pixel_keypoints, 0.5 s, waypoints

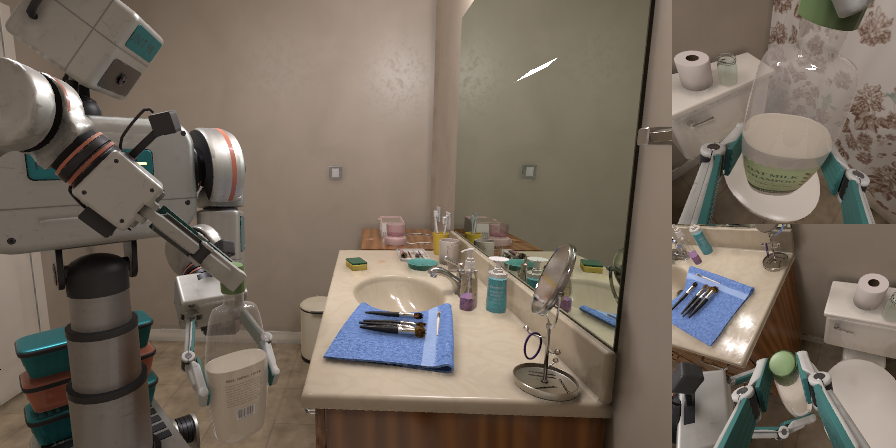R -138 58 494, 65 65 39, 40 14 -91, 29. L -129 205 519, 45 60 -66, -86 9 -51, 79. Camera 428, -1 -99 -15

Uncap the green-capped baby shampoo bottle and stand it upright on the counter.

R308432492386526487391537496 L389622519380735528444707517
